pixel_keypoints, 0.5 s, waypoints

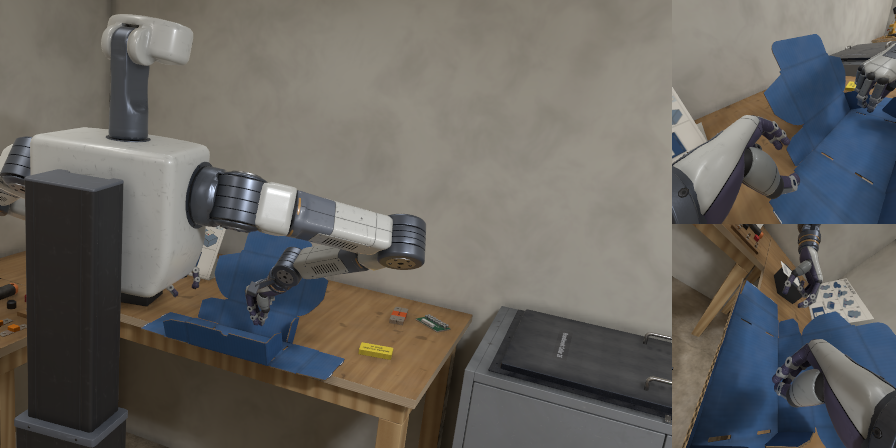R -193 242 1759, -2 89 46, -71 -34 62, 0, tips 15 41 124, 24 50 125, 6 50 125, -9 41 60, -21 40 54. L -409 172 1877, 37 93 0, -75 30 -59, 46, tips 15 -17 124, 24 -77 125, 7 -78 125, -10 -40 66, -21 -39 60. Base. Camera 1630, 10 -96 -26

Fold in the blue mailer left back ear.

R412604516416665515411660515t501503499i499497499m500498499r500500500l500500500 L342543548354603538370592550t500503500i500498500m500499500r500500500l500500500 B500500500
